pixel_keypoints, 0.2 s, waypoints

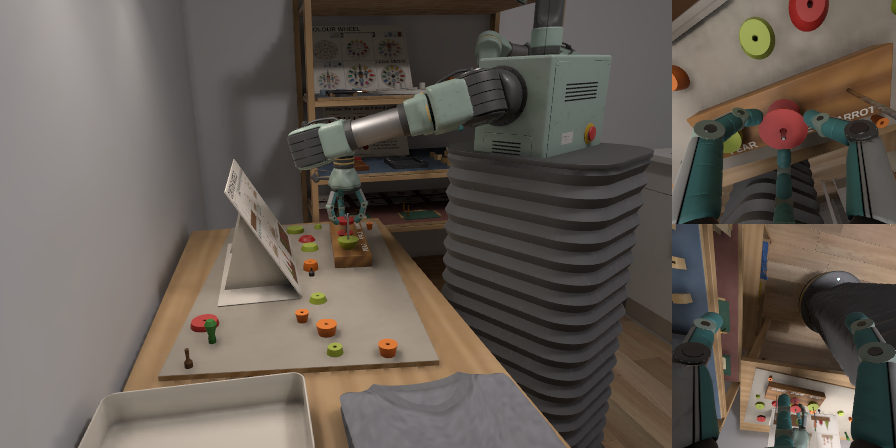R 473 -318 1514, 3 95 31, -19 31 -93, 142, tips 0 -82 147, 71 41 147, -71 41 147. L 27 -19 1380, 3 95 30, -22 -29 93, 53, tips 0 34 146, 30 -18 146, -30 -17 146. Base. Camera 1306, -3 -95 -30

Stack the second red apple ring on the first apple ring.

R647294500 L507442506506497501511506511t500495499i493504498m507504498 B500500500
